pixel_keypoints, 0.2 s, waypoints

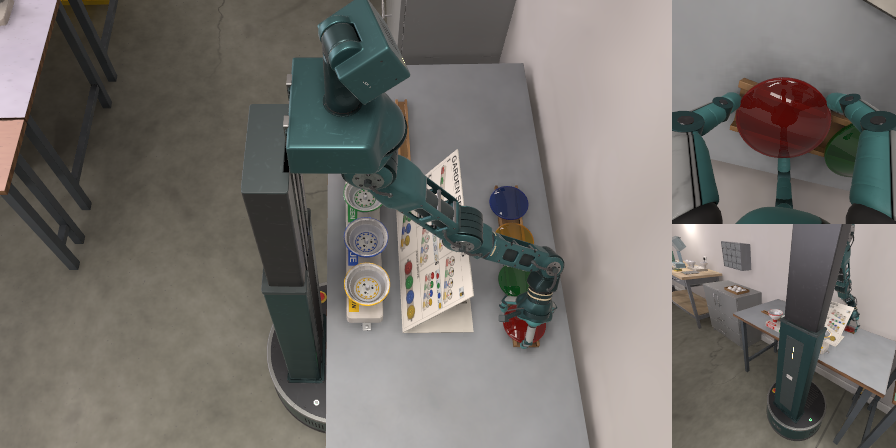R 509 265 1790, 2 47 88, 16 -87 46, 109, tips 0 -63 152, 54 31 152, -55 32 153. Base. Camera 1741, -3 -47 -88

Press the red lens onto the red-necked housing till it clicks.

R697621500686674502687616498t500509500i488493500m514492500 B500500500
